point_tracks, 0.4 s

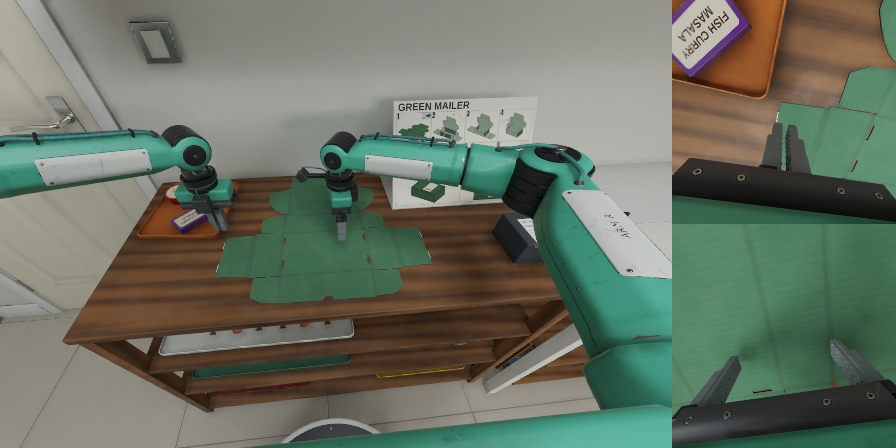R 9 -10 714, 0 71 71, -8 -70 71, 110. L -288 2 643, 0 71 70, 100 -6 6, 6. Base. Head -5 45. Camera 527, 0 -71 -71
0: (338.6, 184.1, 0.629)
1: (340.5, 236.8, 0.668)
2: (336.3, 204.1, 0.760)
10: (202.1, 184.6, 0.559)
11: (224.9, 223.6, 0.644)
12: (214.4, 224.1, 0.642)
base: (0.000, 0.000, 0.000)
head: (-0.081, 0.781)

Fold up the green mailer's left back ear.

0: (337.1, 189.4, 0.645)
1: (339.1, 240.5, 0.685)
2: (335.0, 207.9, 0.776)
10: (239.9, 189.7, 0.623)
11: (255.1, 224.4, 0.709)
12: (247.7, 224.8, 0.708)
